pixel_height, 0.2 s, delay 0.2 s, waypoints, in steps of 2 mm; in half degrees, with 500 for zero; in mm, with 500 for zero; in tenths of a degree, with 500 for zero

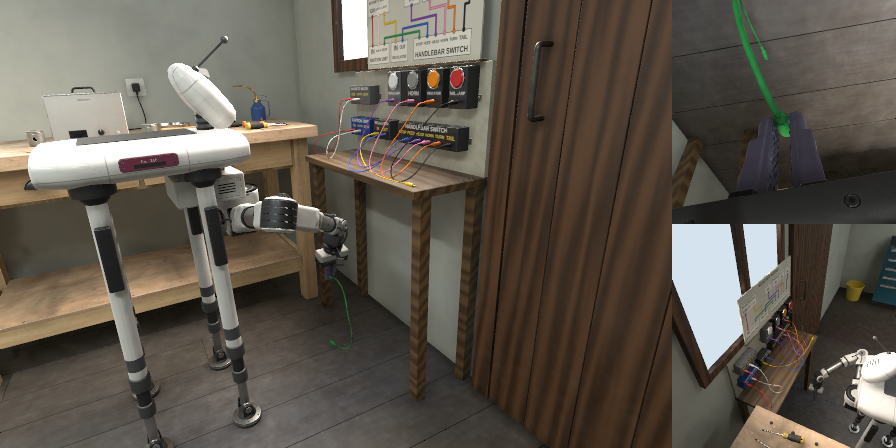R -56 671 1338, -14 96 26, -86 2 -52, 11. Base. Camera 1061, -2 33 94, 100 5 0

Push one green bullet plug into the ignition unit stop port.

R325265211497500499489 B500500500
